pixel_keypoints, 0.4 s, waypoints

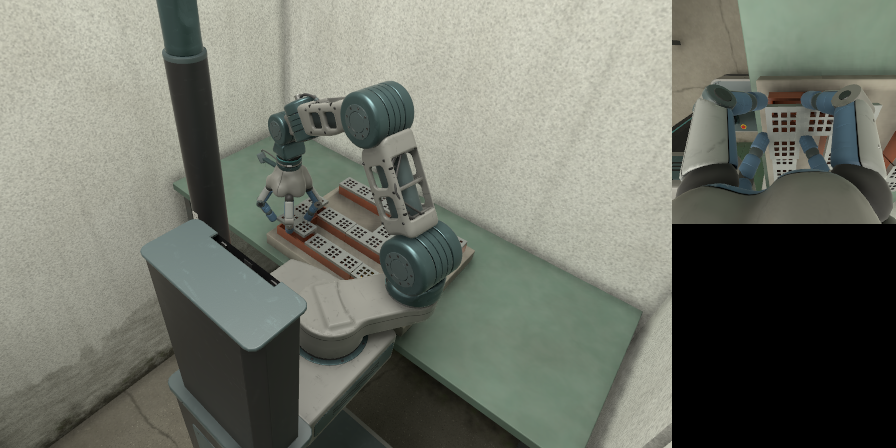R -119 -20 1170, -6 75 66, 100 0 9, 68, tips 0 -42 156, 43 0 157, 0 45 157, -43 0 157. Base. Camera 857, 6 -75 -66

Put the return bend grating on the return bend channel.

R452437507438492508466492506t500502500i489505497m500484496r511505498 B500500500
